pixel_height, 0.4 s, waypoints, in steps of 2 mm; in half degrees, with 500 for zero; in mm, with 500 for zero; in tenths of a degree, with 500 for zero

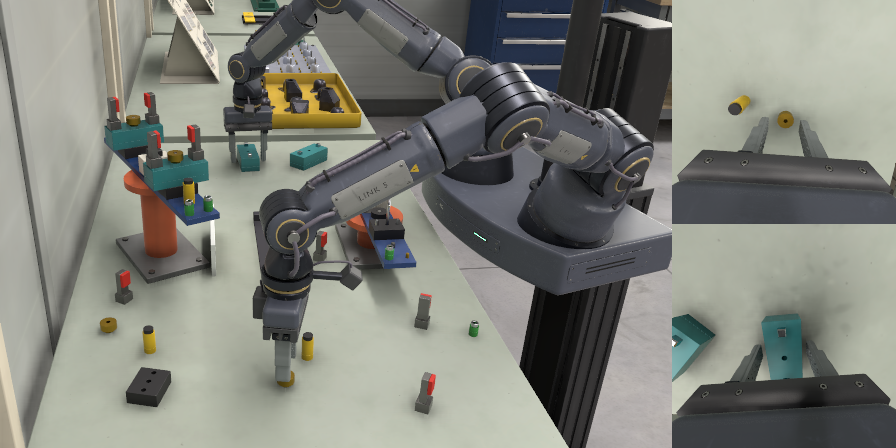R -185 665 1660, 0 100 0, -97 0 -23, 62. L -42 647 836, 0 100 -1, -10 -1 -99, 44. Base. Camera 1536, 2 45 89, 100 -4 0

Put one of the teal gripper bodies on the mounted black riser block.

R247155435500501500460 L285360445 B500500500
